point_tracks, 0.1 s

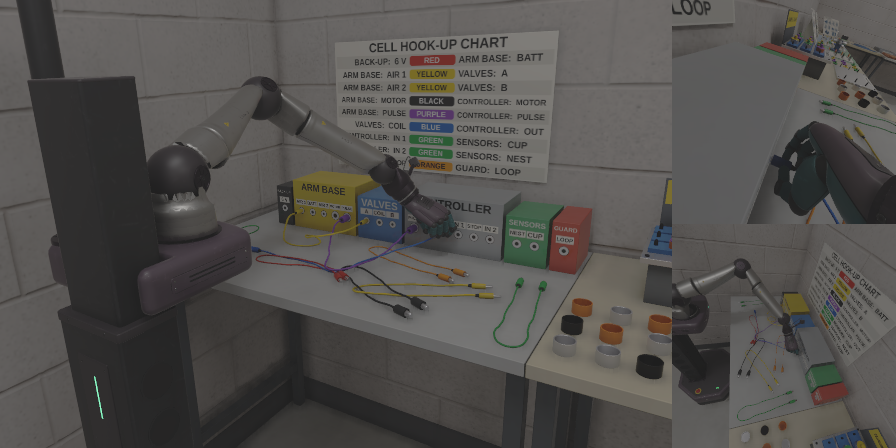R 271 34 1423, 25 79 56, 81 15 -57, 1, tips 16 35 106, 18 58 109, 6 45 63, -11 44 56, -22 42 50. Base. Camera 509, -4 -96 -29
0: (431.6, 198.5, 1.356)
1: (434.8, 235.3, 1.429)
2: (442.2, 236.6, 1.417)
3: (0.016, 0.035, 0.106)
4: (0.018, 0.058, 0.109)
5: (0.006, 0.045, 0.063)
6: (-0.011, 0.044, 0.056)
7: (-0.022, 0.042, 0.050)
base: (0.000, 0.000, 0.000)

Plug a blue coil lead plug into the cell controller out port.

0: (433.1, 198.2, 1.363)
1: (436.4, 234.6, 1.436)
2: (443.4, 235.9, 1.424)
3: (0.020, 0.057, 0.092)
4: (0.023, 0.037, 0.093)
6: (-0.011, 0.044, 0.055)
7: (-0.022, 0.042, 0.051)
base: (0.000, 0.000, 0.001)
